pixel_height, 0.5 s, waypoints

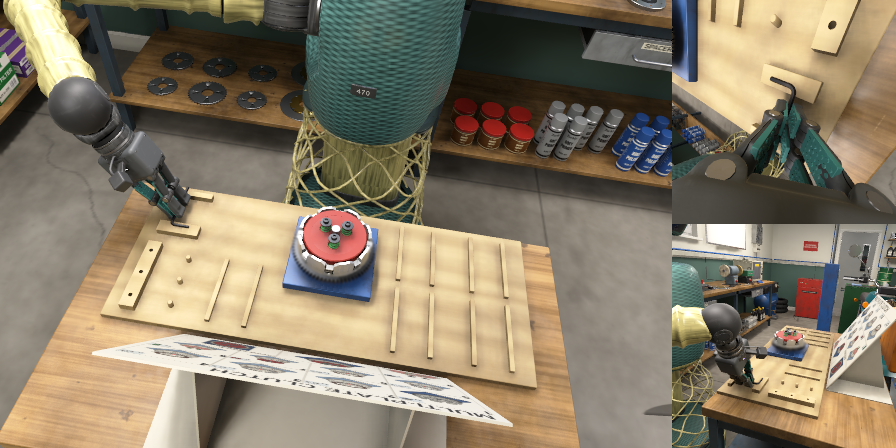R -241 716 608, 49 87 -6, -86 49 13, 5. Camera 752, 6 78 63, 100 -8 0

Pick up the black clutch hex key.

R188196065497493520496
